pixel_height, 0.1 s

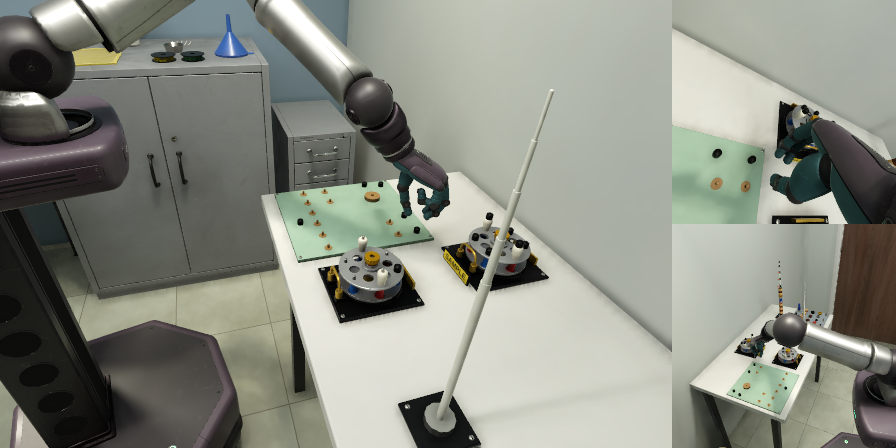R 174 415 650, -1 100 0, 100 1 -4, 20, tips 15 29 125, 24 65 125, 6 65 125, -10 41 64, -22 40 58. Base. Camera 486, 2 57 82, 100 -4 0

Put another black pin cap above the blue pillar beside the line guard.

R418213044500507499501t500499500i500500500m501500501r500500502l501499501 B500500500
